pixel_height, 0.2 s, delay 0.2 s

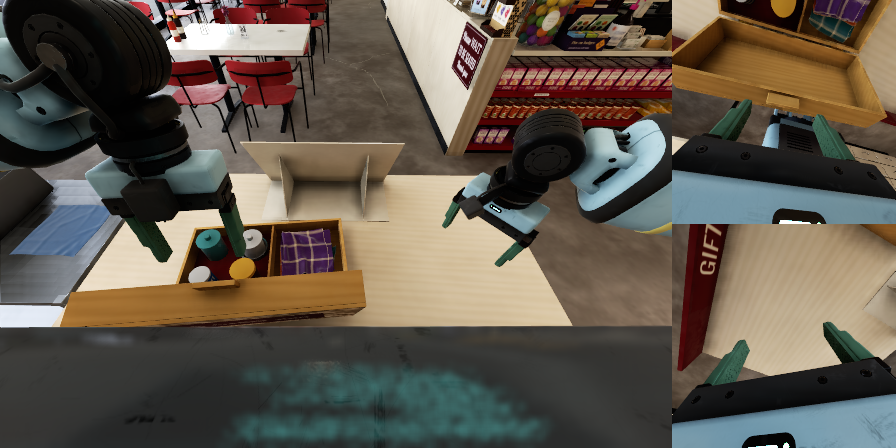R 267 390 272, 0 100 0, -64 0 77, 104. L -175 268 173, 2 97 -22, 100 0 9, 86. Base. Head 0 52. Camera 626, 0 78 62, 100 0 0

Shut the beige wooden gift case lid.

R473239235500501500500 L200249355500501500499 E499500
